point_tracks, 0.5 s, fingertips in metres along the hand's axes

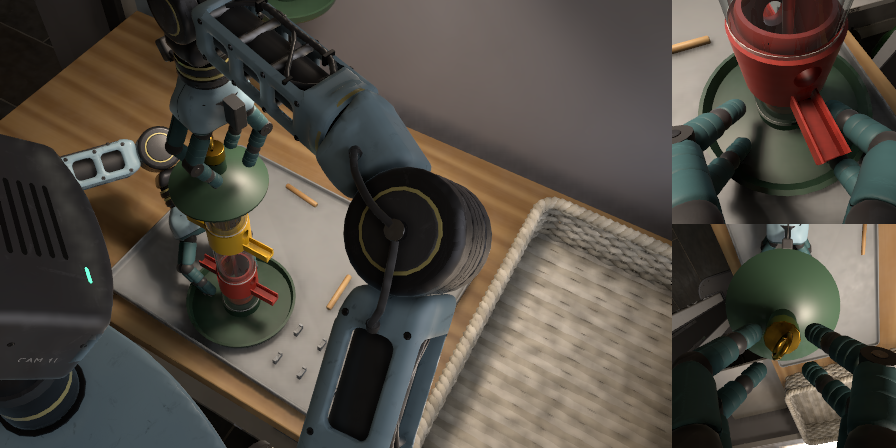R -132 -76 803, -2 58 81, 75 -53 40, 33, tips 19 -25 131, 19 24 131, -19 24 131, -19 -23 131. L -172 79 1094, 46 87 17, -79 49 -36, 60, tips 19 38 131, 19 -38 131, -19 -37 131, -19 38 131. Base. Camera 970, 1 -59 -81
0: (208.1, 79.6, 0.705)
1: (202.8, 168.5, 0.792)
2: (239.7, 146.5, 0.813)
3 thumb: (0.019, -0.025, 0.131)
4 index: (0.019, 0.024, 0.131)
5 middle: (-0.019, 0.024, 0.131)
6 ring: (-0.019, -0.023, 0.131)
10: (189.0, 206.5, 1.073)
11: (204.6, 286.0, 1.079)
12: (247.4, 260.3, 1.108)
13 thumb: (0.019, 0.038, 0.131)
14 index: (0.019, -0.038, 0.131)
15 middle: (-0.019, -0.037, 0.131)
16 ring: (-0.019, 0.038, 0.131)
base: (0.000, 0.000, 0.000)

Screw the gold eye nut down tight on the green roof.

0: (216.3, 65.3, 0.720)
1: (235.3, 159.1, 0.803)
2: (219.6, 129.1, 0.830)
6 ring: (-0.019, -0.024, 0.131)
10: (189.8, 208.8, 1.078)
11: (205.0, 288.1, 1.084)
12: (247.9, 262.4, 1.113)
15 middle: (-0.019, -0.038, 0.131)
16 ring: (-0.019, 0.033, 0.131)
